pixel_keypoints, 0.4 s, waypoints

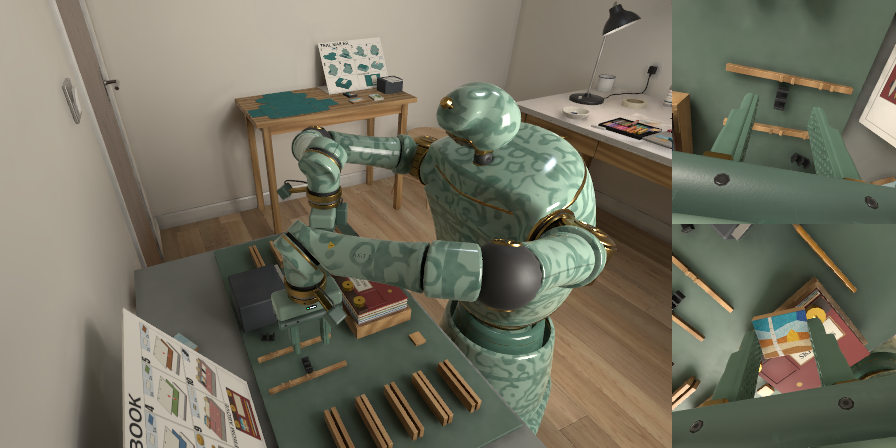R -22 58 885, 1 84 54, 10 -54 83, 41. L -46 214 756, 3 84 54, -93 23 -31, 44. Base. Camera 699, -2 -84 -54

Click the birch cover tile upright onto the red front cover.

R534490470538574478528552467 L470599500 B500500500
